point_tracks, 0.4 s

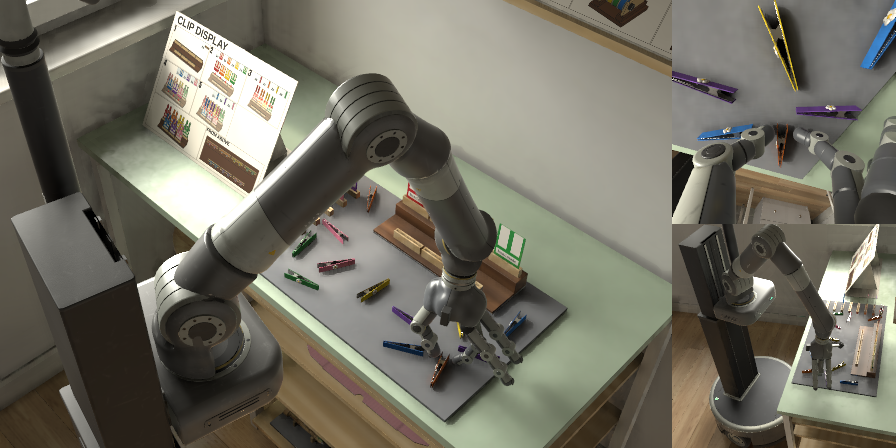R 209 242 1662, -4 81 59, 91 27 -31, 24, tips 0 -25 175, 30 125 157, 0 23 178, -30 124 157. Base. Camera 1361, 0 -72 -69
0: (453.5, 303.1, 1.591)
1: (434.7, 347.2, 1.669)
2: (456.9, 354.6, 1.655)
3: (0.000, -0.025, 0.175)
4: (0.030, 0.125, 0.157)
5: (0.000, 0.023, 0.178)
6: (-0.030, 0.124, 0.157)
base: (0.000, 0.000, 0.000)

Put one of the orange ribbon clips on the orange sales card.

0: (453.1, 303.4, 1.592)
1: (436.2, 348.0, 1.669)
2: (454.8, 354.2, 1.657)
3: (0.000, -0.020, 0.176)
5: (0.000, 0.019, 0.178)
6: (-0.030, 0.124, 0.158)
